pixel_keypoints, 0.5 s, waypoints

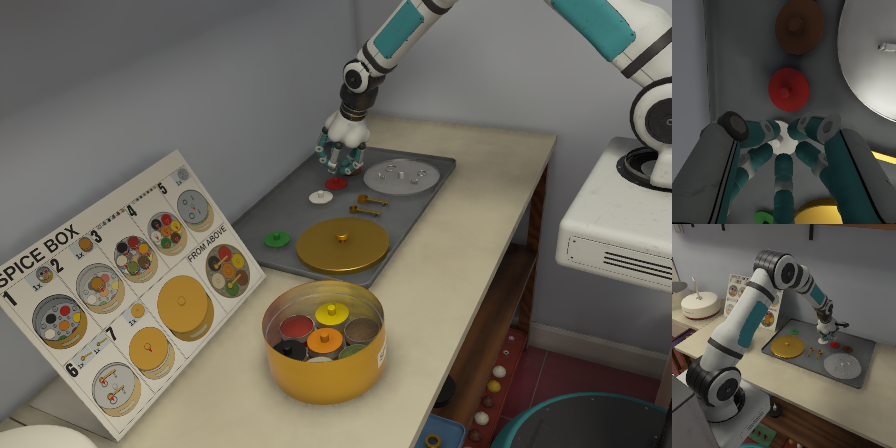R 3 -141 1396, -22 67 71, 23 74 -63, 23, tips 0 -19 146, 18 -6 146, 11 16 146, -11 15 146, -19 -5 146. Base. Camera 708, -9 -84 -53

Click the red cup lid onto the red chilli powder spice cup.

R510365545497414541500429544t500501500i500500500m500500500r501500500l500500500 B500500500
